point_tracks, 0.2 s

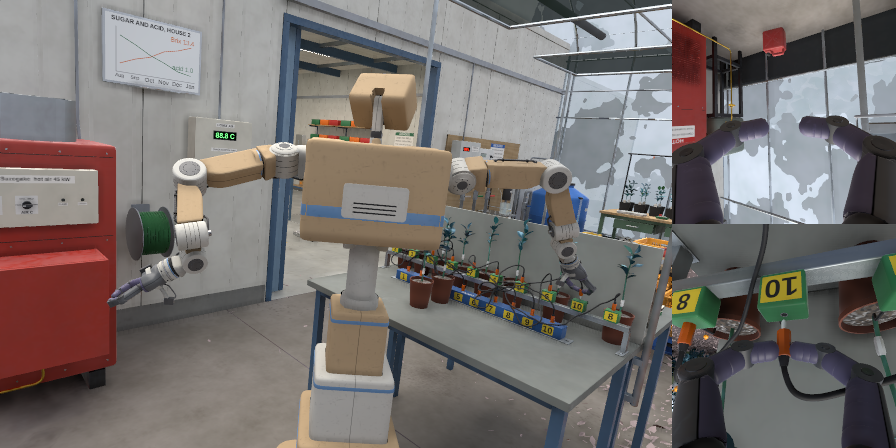R 900 249 1609, 52 74 44, -44 -21 87, 7, tips 0 -12 130, 0 11 132. L -584 196 1135, -88 46 -13, 25 20 -95, 25, tips 0 21 130, 0 -20 131. Base. Camera 625, 9 -98 -18
0: (571.7, 268.5, 1.556)
1: (584.3, 292.4, 1.597)
2: (577.5, 289.8, 1.620)
3: (0.000, -0.012, 0.130)
4: (0.000, 0.011, 0.132)
10: (152.3, 276.9, 1.151)
11: (106.9, 302.2, 1.114)
12: (111.0, 295.9, 1.157)
13: (0.000, 0.021, 0.130)
14: (0.000, -0.020, 0.131)
base: (0.000, 0.000, 0.000)

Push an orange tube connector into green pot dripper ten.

0: (571.5, 269.6, 1.557)
1: (583.1, 293.2, 1.601)
2: (578.1, 291.3, 1.618)
3: (0.000, 0.000, 0.123)
4: (0.000, -0.008, 0.119)
10: (152.2, 276.9, 1.151)
11: (106.8, 302.3, 1.114)
12: (110.9, 296.0, 1.157)
13: (0.000, 0.021, 0.131)
14: (0.000, -0.021, 0.131)
